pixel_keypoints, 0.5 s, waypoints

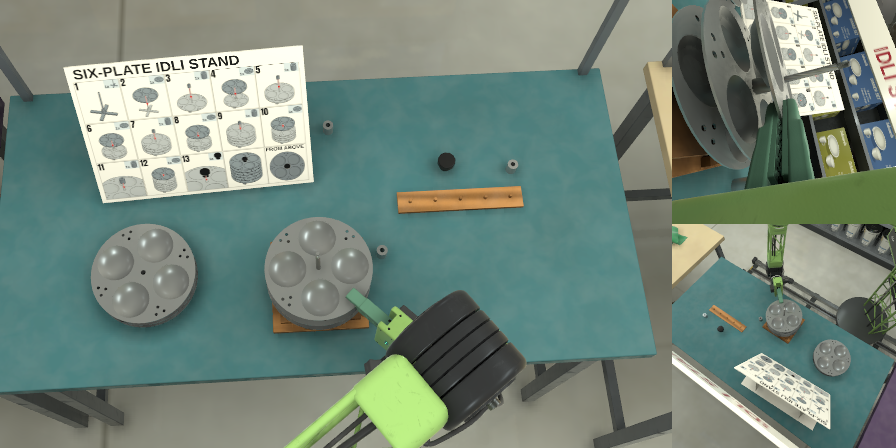R 19 119 1437, -75 -62 23, 1 -35 -94, 2. Base. Camera 1497, 1 -36 -93

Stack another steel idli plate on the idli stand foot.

R560667508509605511510598505 B500500500
